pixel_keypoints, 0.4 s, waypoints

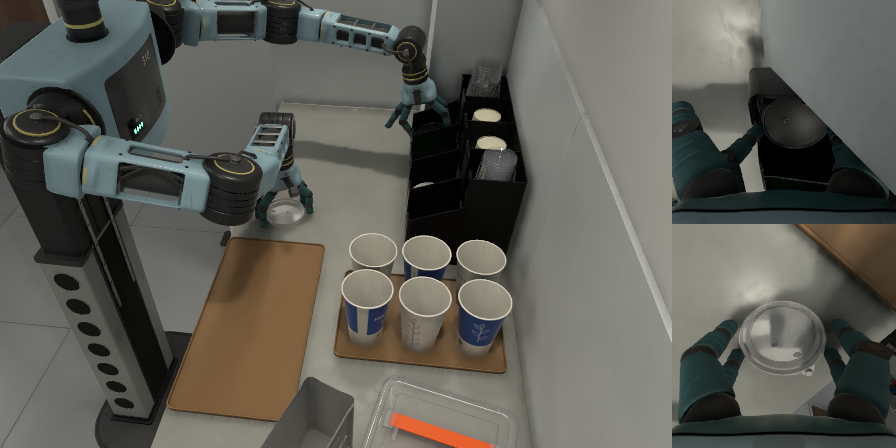R -120 -30 1286, 0 74 67, -91 28 -31, 96, tips 19 -56 132, 19 56 131, -19 56 132, -19 -55 132. L 223 -242 1402, 25 75 62, 96 -10 -27, 112, tips 16 54 133, 19 -92 115, -19 -30 132, -19 61 131. Base. Camera 855, 0 -74 -67

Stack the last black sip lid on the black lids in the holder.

R444416500472469501423490499t500500500i500500501m500500500r500500500 L581309514613367517562375513t499496501m500511498r500495501 B500500500
